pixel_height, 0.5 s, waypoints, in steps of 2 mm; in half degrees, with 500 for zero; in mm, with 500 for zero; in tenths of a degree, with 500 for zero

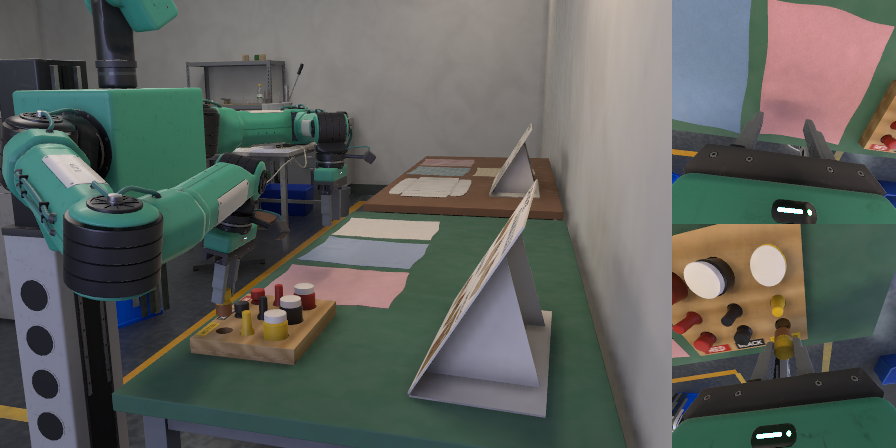R -201 352 1037, -19 98 6, -28 0 -96, 26. L -15 309 1445, 0 100 -1, -30 -1 -96, 59. Base. Camera 1250, 0 22 98, 100 2 0

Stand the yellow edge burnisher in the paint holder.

R222306436500500500495 B500500500
